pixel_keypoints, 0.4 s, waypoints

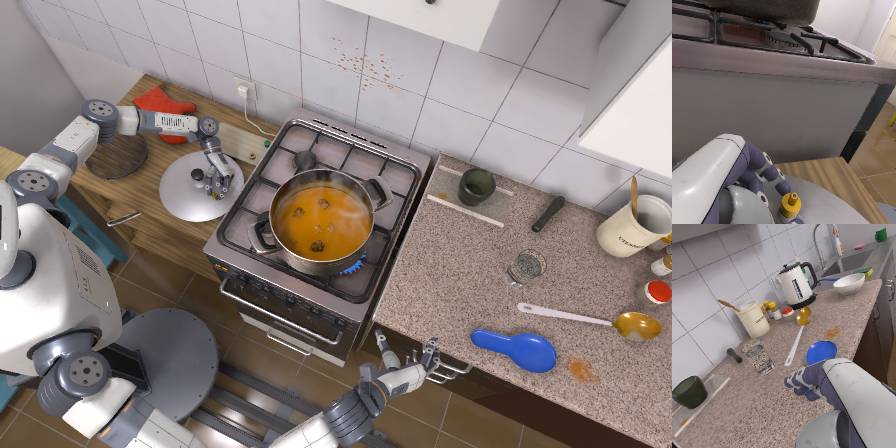R 150 246 919, 12 -54 83, 99 17 -3, 96, tips 15 -12 123, 21 106 124, 4 106 125, -13 107 122, -28 104 102. L -411 -102 1465, -34 90 28, -91 -39 15, 12, tips 15 -28 124, 15 -66 125, 7 -44 67, -10 -42 59, -22 -40 53. Base. Camera 1326, 5 -45 -89

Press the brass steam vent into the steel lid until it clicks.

R570742500t500500500i500500500m500500500r500500500 L386405491373450498384457497t500501500i500500501m499502505r500502506l500501504 B500500500
